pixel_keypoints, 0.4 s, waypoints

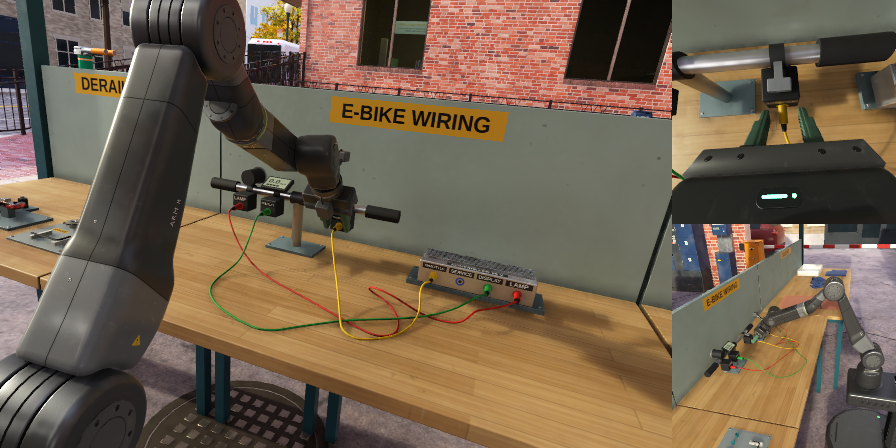R 2 1 990, 16 61 77, 92 18 -33, 40. Base. Camera 1208, 9 -95 -30

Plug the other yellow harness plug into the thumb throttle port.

R487437469484487472509494471 B500500500
